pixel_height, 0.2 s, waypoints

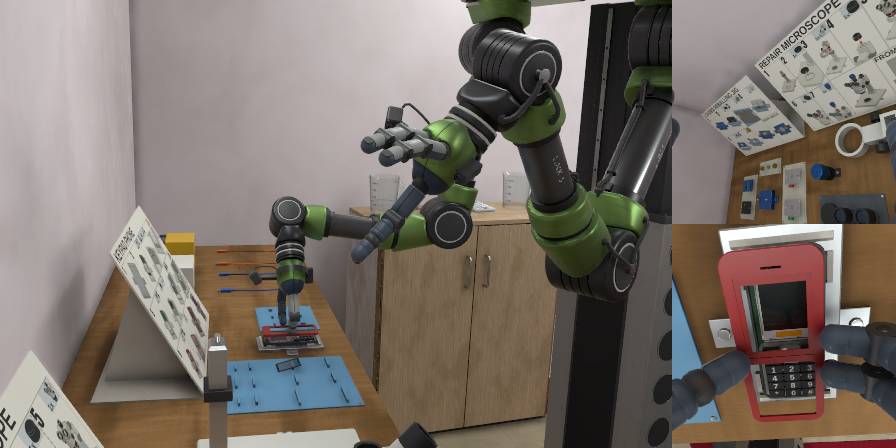R -82 521 1362, 0 100 -1, -19 1 98, 38, tips 0 -28 129, 12 28 131, -12 28 131. L 40 125 687, -69 37 -62, -8 81 58, 126, tips 0 75 145, 12 -74 147, -12 -74 147. Base. Camera 557, 1 21 98, 100 -3 0

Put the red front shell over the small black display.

R289330033501500500485t500503499i500497499m500497499 L371203432 B500500500
